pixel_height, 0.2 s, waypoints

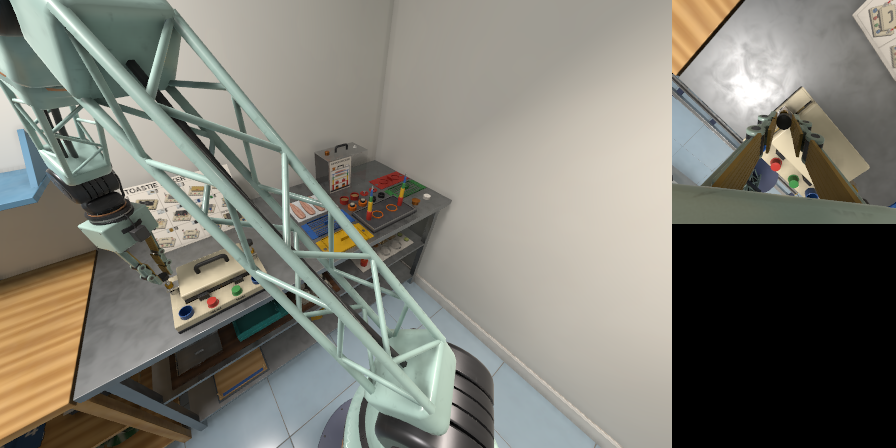R -571 590 452, 0 100 -1, 26 1 96, 28. Base. Camera 743, 0 64 76, 100 0 0

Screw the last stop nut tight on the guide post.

R159272153500541500491 B500500500
